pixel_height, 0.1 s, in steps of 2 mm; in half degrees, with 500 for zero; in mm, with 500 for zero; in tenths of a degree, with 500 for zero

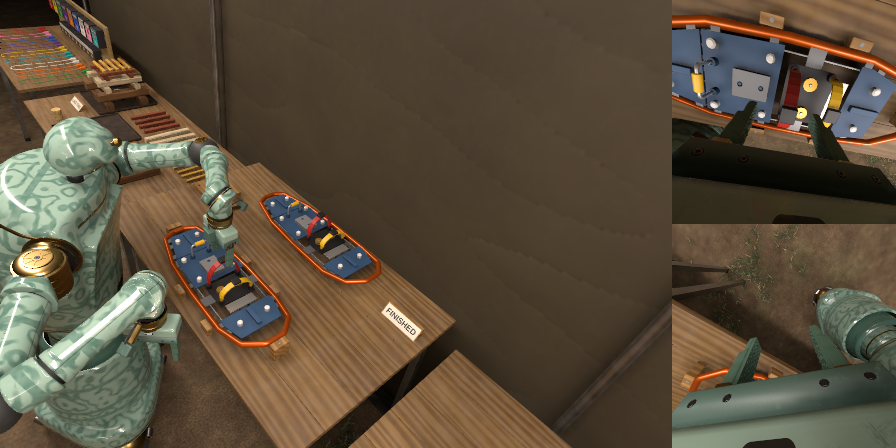R -299 877 560, 0 100 0, -100 0 -1, 66. L -225 866 890, -1 100 2, 66 2 -75, 70. Base. Camera 1829, 8 62 78, 99 -12 0

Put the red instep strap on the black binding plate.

R158352476 L218240494 B500500500
